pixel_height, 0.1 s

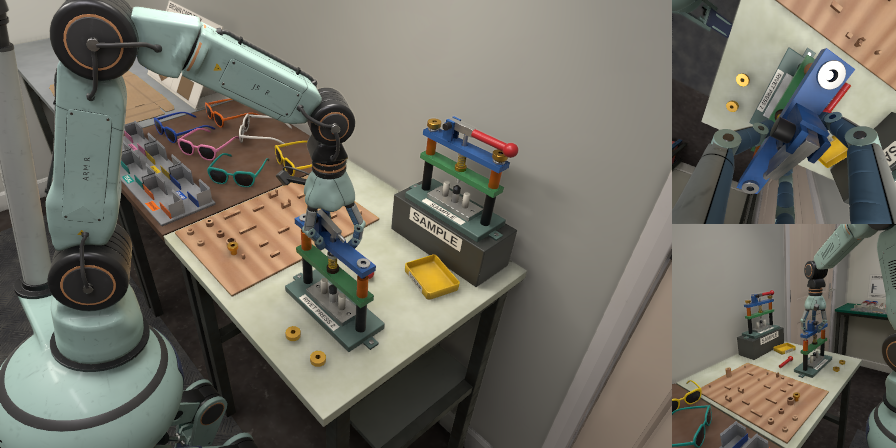R -12 628 765, 0 100 -1, 77 1 63, 55, tips 0 -20 149, 36 24 149, -36 24 150. Base. Camera 813, 0 61 79, 100 0 0

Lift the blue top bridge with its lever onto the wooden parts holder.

R329229203500500500485t500520491i493490499m508490498
